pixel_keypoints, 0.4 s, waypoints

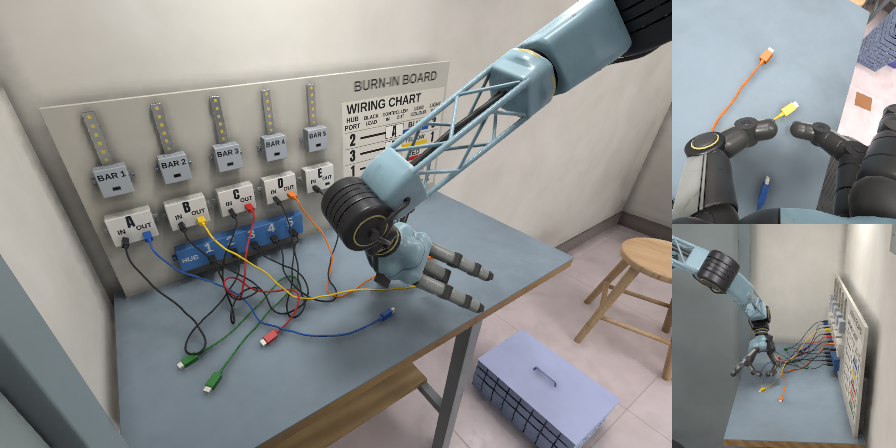R 170 105 695, 51 43 74, 77 16 -62, 15, tips 0 -20 158, 30 125 157, 0 18 160, -30 124 157. Camera 505, -3 -86 -51

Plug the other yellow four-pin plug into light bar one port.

R546535548577566512589579493t500500500i500501499m500500500r500500500
